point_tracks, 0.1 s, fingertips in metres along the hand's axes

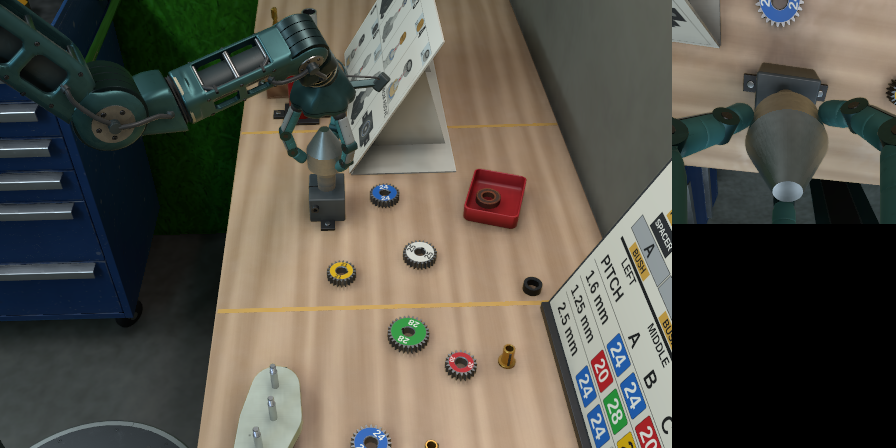R -17 -117 1201, 3 73 69, -36 65 -67, 57, tips 0 -35 151, 33 19 152, -32 19 152. Base. Camera 858, -3 -73 -68
0: (321.3, 87.1, 1.119)
1: (333.0, 136.9, 1.227)
2: (315.2, 164.8, 1.175)
3 thumb: (0.000, -0.035, 0.151)
4 index: (0.033, 0.019, 0.152)
5 middle: (-0.032, 0.019, 0.152)
base: (0.000, 0.000, 0.000)

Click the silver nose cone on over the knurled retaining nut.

0: (320.8, 85.7, 1.117)
1: (333.6, 133.9, 1.229)
2: (313.3, 165.6, 1.169)
3 thumb: (0.000, -0.045, 0.152)
4 index: (0.040, 0.023, 0.152)
5 middle: (-0.039, 0.023, 0.152)
